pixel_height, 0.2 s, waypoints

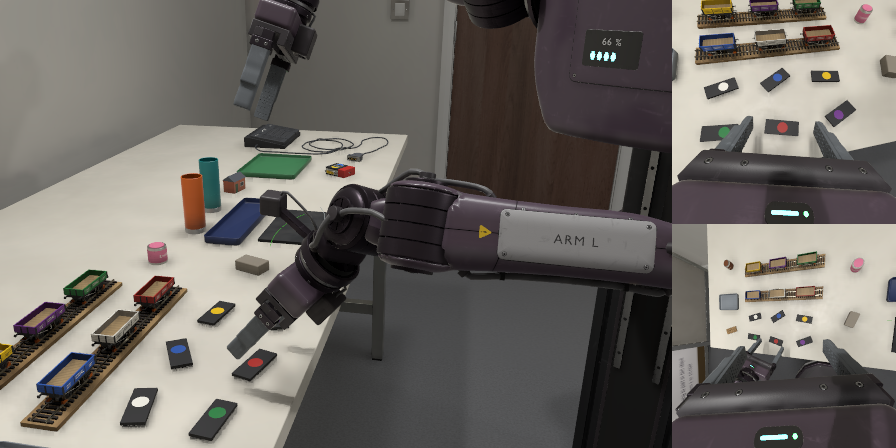R -104 144 811, -34 91 -26, 7 30 95, 110. L -89 386 667, -58 77 28, 44 0 90, 87. Camera 446, 0 35 94, 100 0 0

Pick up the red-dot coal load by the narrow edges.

R254104302500500500500 L259335046500500500487
